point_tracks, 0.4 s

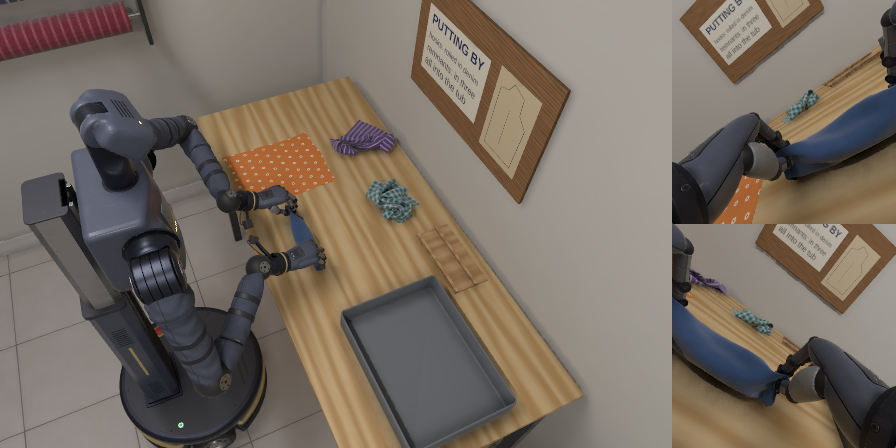R -59 101 1626, 41 29 86, 76 -63 -15, 0, tips 18 38 125, 22 52 126, 8 50 127, -12 47 122, -28 49 109. L -142 -40 1734, 48 41 78, -79 58 19, 0, tips 15 -38 125, 23 -52 126, 4 -52 127, -12 -47 122, -28 -49 109. Base. Camera 1414, 1 -61 -79
0: (296.9, 246.1, 1.523)
1: (313.1, 258.2, 1.628)
2: (318.1, 254.1, 1.625)
3: (0.018, 0.038, 0.125)
4: (0.022, 0.052, 0.126)
5: (0.008, 0.050, 0.127)
6: (-0.012, 0.047, 0.122)
7: (-0.028, 0.049, 0.109)
10: (270.0, 194.0, 1.641)
11: (288.9, 212.4, 1.736)
12: (293.7, 208.8, 1.732)
13: (0.015, -0.038, 0.125)
14: (0.023, -0.052, 0.126)
15: (0.004, -0.052, 0.127)
16: (-0.012, -0.047, 0.122)
17: (-0.028, -0.049, 0.109)
base: (0.000, 0.000, 0.000)

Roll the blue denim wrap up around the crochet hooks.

0: (297.2, 247.3, 1.530)
1: (308.1, 262.9, 1.635)
2: (313.5, 259.2, 1.635)
3: (0.020, 0.076, 0.105)
4: (0.018, 0.029, 0.115)
5: (0.005, 0.038, 0.120)
10: (270.6, 195.9, 1.646)
11: (284.2, 217.3, 1.743)
12: (289.5, 214.1, 1.741)
13: (0.020, -0.075, 0.105)
14: (0.018, -0.029, 0.115)
15: (0.005, -0.040, 0.120)
